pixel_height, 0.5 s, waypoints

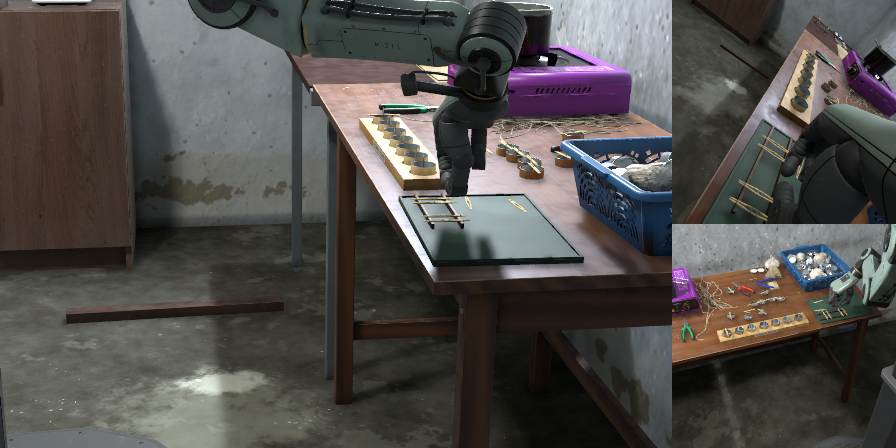R 163 434 1457, 0 100 1, -5 -1 100, 0, tips 22 43 129, 24 71 131, 8 52 89, -13 48 80. Camera 480, 0 31 95, 100 -1 0

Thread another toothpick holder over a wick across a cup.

R451203031499500500500t500500500i500500500m500500500r500500500
